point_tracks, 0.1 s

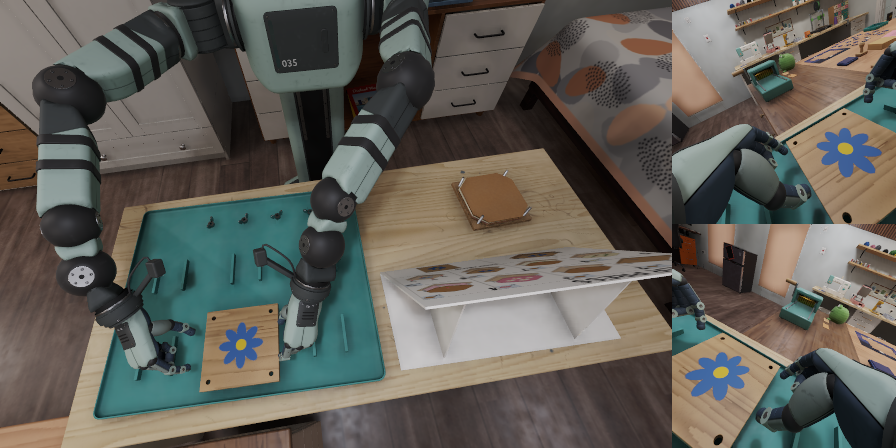R -262 222 533, 50 41 77, 12 84 -53, 30, tips 13 10 105, 12 69 106, 5 37 62, -9 34 55. L -95 204 541, -43 51 74, -12 -85 52, 29, tips 12 -10 104, 13 -69 105, 5 -36 62, -9 -34 55. Base. Camera 619, -4 -52 -85
0: (114.9, 341.3, 0.441)
1: (188.5, 333.9, 0.546)
2: (184.6, 363.9, 0.519)
3: (0.013, 0.010, 0.105)
4: (0.012, 0.069, 0.106)
5: (0.005, 0.037, 0.062)
6: (-0.009, 0.034, 0.055)
10: (306.0, 317.7, 0.452)
11: (281.7, 322.4, 0.554)
12: (282.4, 351.1, 0.528)
13: (0.012, -0.010, 0.104)
14: (0.013, -0.069, 0.105)
15: (0.005, -0.036, 0.062)
16: (-0.009, -0.034, 0.055)
base: (0.000, 0.000, 0.000)

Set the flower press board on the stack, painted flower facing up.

0: (116.9, 342.0, 0.445)
1: (189.7, 334.3, 0.550)
2: (186.0, 363.9, 0.524)
3: (0.014, 0.010, 0.105)
10: (306.7, 318.0, 0.455)
11: (282.4, 322.6, 0.557)
12: (283.3, 351.1, 0.532)
13: (0.013, -0.010, 0.104)
14: (0.012, -0.069, 0.105)
